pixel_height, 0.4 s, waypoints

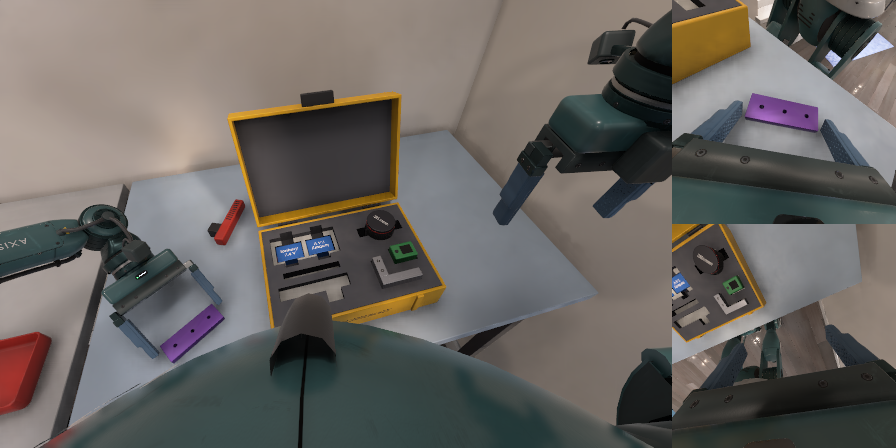R 246 234 216, 1 100 0, 100 -1 8, 110. L -260 490 182, 60 60 -53, -66 0 -75, 110. Base. Head -5 50. Camera 507, 0 77 64, 100 0 0

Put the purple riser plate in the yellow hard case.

L184322018500500500478 B500500500
